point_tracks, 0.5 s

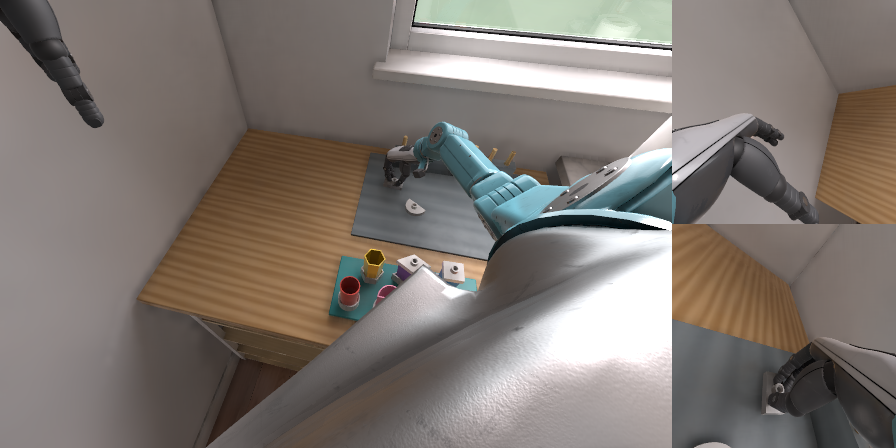R 174 -133 870, 0 59 81, -66 -61 44, 13, tips 15 32 125, 22 60 126, 4 60 125. L -266 -138 299, 0 59 81, 64 62 -45, 96, tips 15 12 123, 21 -106 124, 4 -106 125. Base. Head -40 54. Camera 659, 0 -59 -81
0: (401.2, 145.7, 0.773)
1: (397.9, 181.1, 0.863)
2: (389.6, 175.2, 0.877)
3: (0.015, 0.032, 0.125)
4: (0.022, 0.060, 0.126)
5: (0.004, 0.060, 0.125)
10: (-51.4, -81.0, 0.202)
11: (89.1, 112.8, 0.272)
12: (61.6, 65.7, 0.325)
13: (0.015, 0.012, 0.123)
14: (0.021, -0.106, 0.124)
15: (0.004, -0.106, 0.125)
base: (0.000, 0.000, 0.000)
head: (-0.696, 0.941)

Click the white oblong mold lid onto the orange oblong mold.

0: (406.9, 140.7, 0.733)
1: (401.3, 177.1, 0.825)
2: (395.9, 173.4, 0.834)
3: (0.017, 0.051, 0.118)
4: (0.020, 0.047, 0.121)
5: (0.004, 0.054, 0.123)
10: (-49.9, -80.7, 0.202)
11: (89.7, 112.5, 0.273)
12: (62.3, 65.6, 0.326)
head: (-0.694, 0.939)
